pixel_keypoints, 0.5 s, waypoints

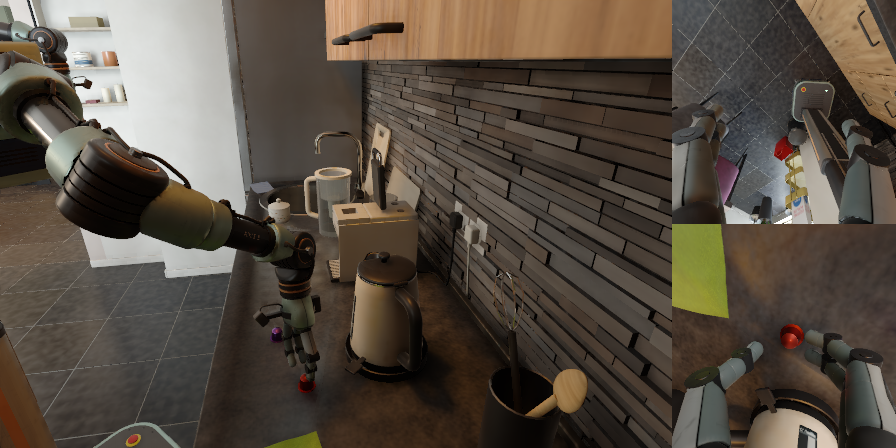R -64 276 750, 8 98 19, -46 -13 88, 46, tips 0 -32 146, 12 31 147, -12 31 147. L -797 -298 1162, 2 92 39, 80 22 -56, 126, tips 0 75 145, 12 -74 147, -12 -74 147. Camera 605, -2 -92 -40

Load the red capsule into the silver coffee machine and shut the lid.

R463642517475736525464717509t500508499i500493499m500493499 L227290500249356500229350500
